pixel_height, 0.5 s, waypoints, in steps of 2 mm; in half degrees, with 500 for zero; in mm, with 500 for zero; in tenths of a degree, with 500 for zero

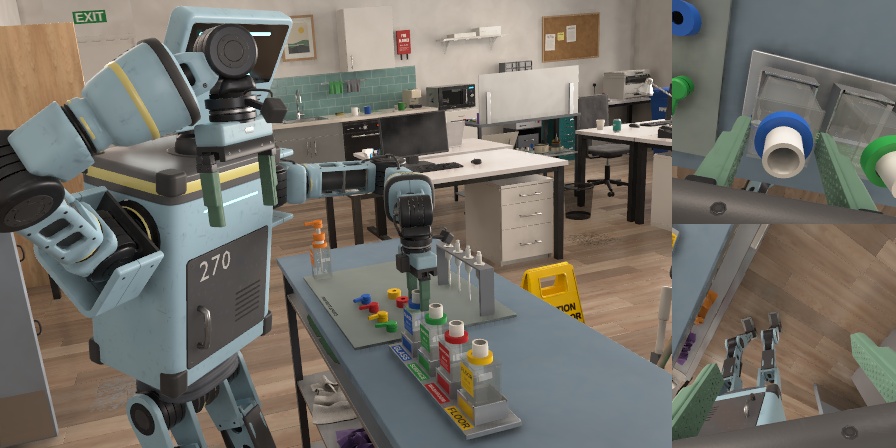R -143 180 826, 0 100 0, -49 0 -87, 110. L 142 529 1281, -1 100 0, 28 0 -96, 56. Base. Camera 1515, -2 25 97, 100 9 0

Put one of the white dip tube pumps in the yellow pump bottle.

R244206667 L421277517500500500500 B500500500
